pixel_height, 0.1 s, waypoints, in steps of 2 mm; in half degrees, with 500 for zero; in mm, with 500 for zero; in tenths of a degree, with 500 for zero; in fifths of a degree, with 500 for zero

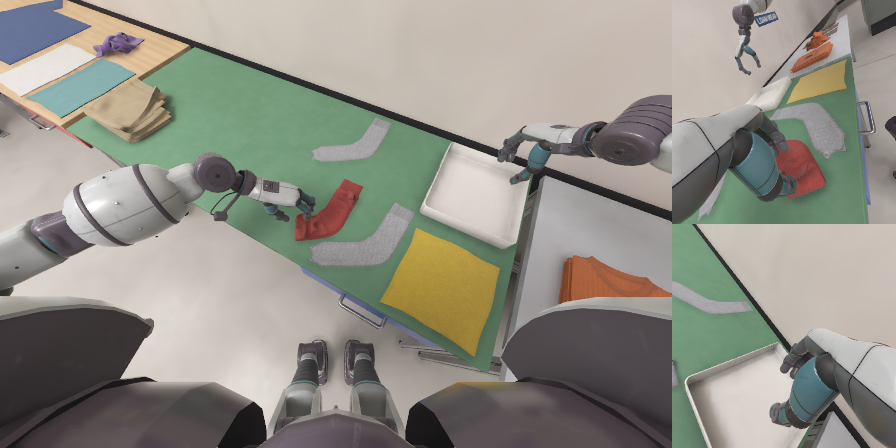R 480 488 424, 0 100 1, -1 -1 100, 55, tips 21 20 153, 30 96 155, 6 96 154. L -124 611 340, 18 98 2, -98 18 -11, 44, tips 21 -26 153, 30 -91 155, 6 -91 155. Base. Head 0 63. Camera 1514, 0 89 45, 100 0 0

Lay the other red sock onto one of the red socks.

R511166514500500500501t500500500i500501500m500500500 L293215452500501494493t501496500i500502500m500502500 B500500500
